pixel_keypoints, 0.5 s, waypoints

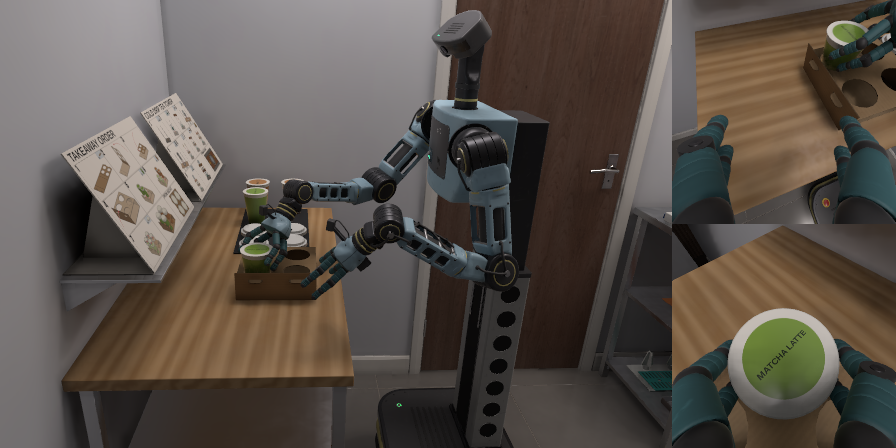R -215 94 1431, -48 85 -22, -75 -27 61, 93, tips 19 -54 131, 19 55 131, -19 49 132, -19 -49 132. L -37 124 1229, -69 57 44, 29 -34 89, 112, tips 19 66 131, 19 -66 131, -19 -66 131, -19 66 131. Base. Camera 717, 2 -93 -37

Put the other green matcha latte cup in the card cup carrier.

R458454515450516513421498520t500492500i500506500m500512499r500487499 L519535500t500500500i500500500m500500499r500500499 B500500500
